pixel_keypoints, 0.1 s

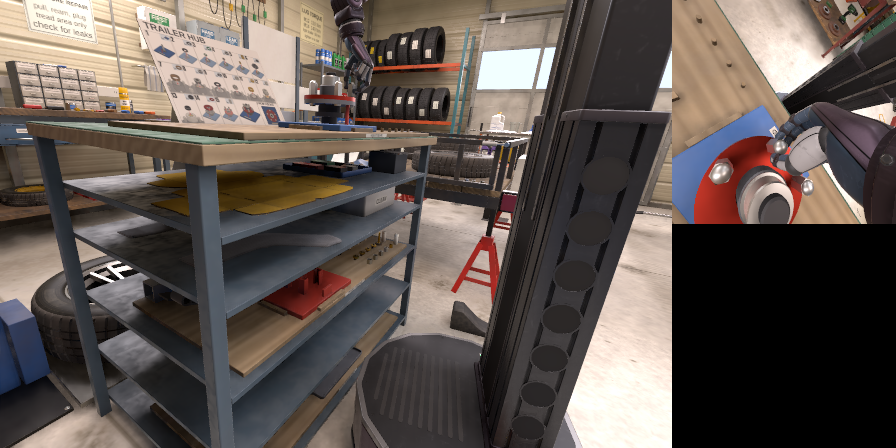R 42 -369 854, -41 83 38, 87 48 -12, 15, tips 12 26 104, 20 55 105, 5 53 104, -8 34 53, -18 33 48. Base. Camera 891, 5 -95 -30

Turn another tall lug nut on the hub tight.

R530223476513293504517298496t503513496i499495499m500496498r500500498l501500499 B500500500
